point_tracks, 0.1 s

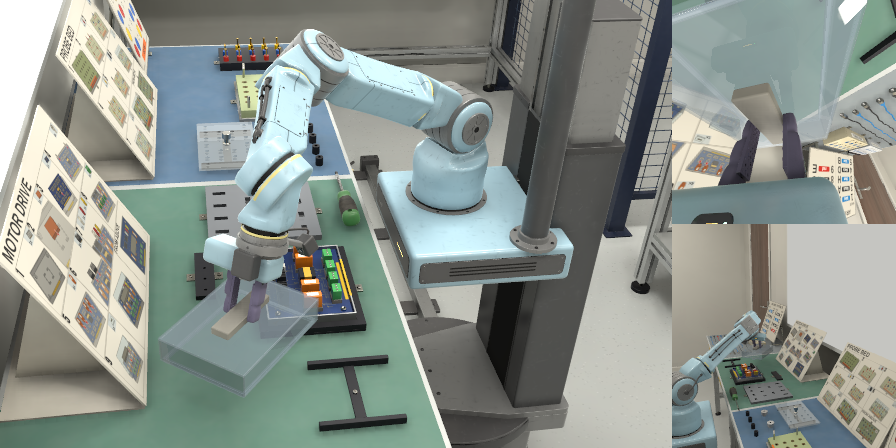R -116 118 1154, -19 94 29, 87 29 -40, 27. Base. Camera 852, 4 -84 -54
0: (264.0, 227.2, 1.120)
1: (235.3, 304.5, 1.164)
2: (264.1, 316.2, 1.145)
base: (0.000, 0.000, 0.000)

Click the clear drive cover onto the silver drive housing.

0: (277.0, 219.4, 1.135)
1: (251.6, 294.5, 1.182)
2: (260.3, 301.5, 1.170)
